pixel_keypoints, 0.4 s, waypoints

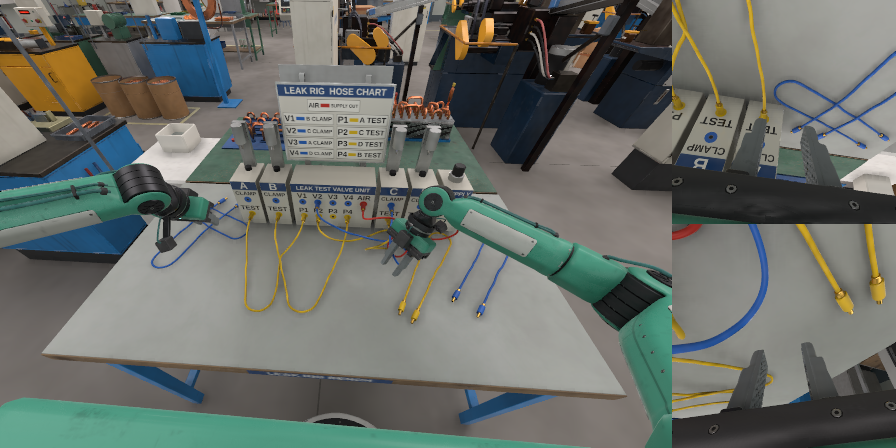R 149 113 664, -42 80 42, 57 59 -56, 35. L -339 -9 647, 4 25 97, -100 -6 6, 35. Base. Camera 1461, 0 -70 -71

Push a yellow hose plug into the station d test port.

R586536506561590476581603495 L341471500 B500500500
